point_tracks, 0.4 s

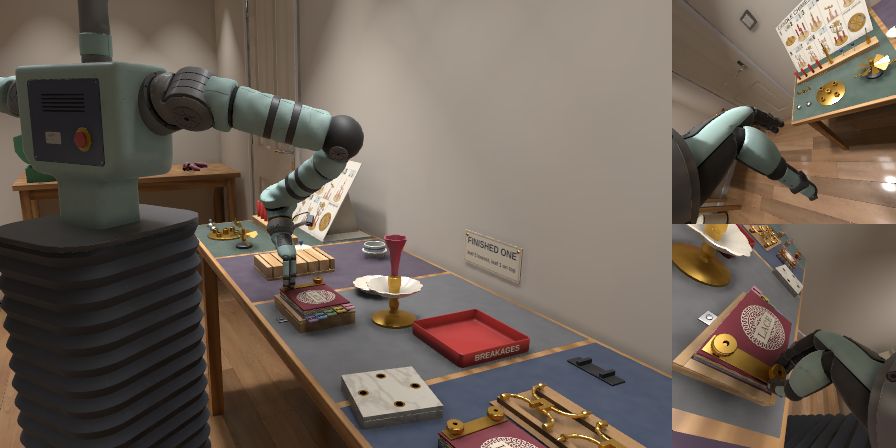R -109 136 1272, 0 97 23, 17 22 -96, 17, tips 12 24 104, 17 54 105, 3 53 105. L -681 -215 1724, 0 97 22, -49 19 -85, 81, tips 13 10 103, 18 -89 104, 3 -90 105. Base. Camera 1289, 0 -97 -23
0: (287.1, 231.2, 1.245)
1: (287.5, 278.4, 1.290)
2: (289.0, 283.6, 1.254)
3: (0.012, 0.024, 0.104)
4: (0.017, 0.054, 0.105)
5: (0.003, 0.053, 0.105)
10: (117.0, 116.8, 1.697)
11: (107.0, 156.8, 1.681)
12: (133.2, 154.0, 1.766)
13: (0.013, 0.010, 0.103)
14: (0.018, -0.089, 0.104)
15: (0.003, -0.090, 0.105)
base: (0.000, 0.000, 0.000)

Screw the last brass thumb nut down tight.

0: (287.1, 231.2, 1.245)
1: (291.4, 279.8, 1.280)
2: (284.8, 282.3, 1.262)
3: (0.015, 0.041, 0.098)
4: (0.017, 0.042, 0.101)
5: (0.003, 0.050, 0.103)
10: (117.0, 116.7, 1.696)
11: (107.0, 156.7, 1.680)
12: (133.2, 153.9, 1.766)
